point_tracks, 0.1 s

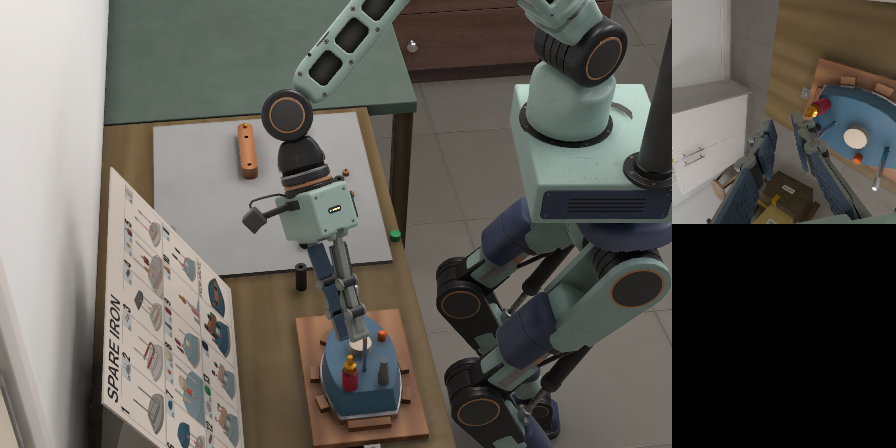R 17 129 1402, 28 95 11, -50 5 86, 22. Base. Camera 1988, 1 -75 -66
0: (321.9, 234.4, 1.389)
1: (356.2, 323.1, 1.384)
2: (339.7, 322.2, 1.420)
base: (0.000, 0.000, 0.000)

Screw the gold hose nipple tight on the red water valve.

0: (326.5, 238.6, 1.380)
1: (359.8, 327.0, 1.389)
2: (337.8, 325.1, 1.420)
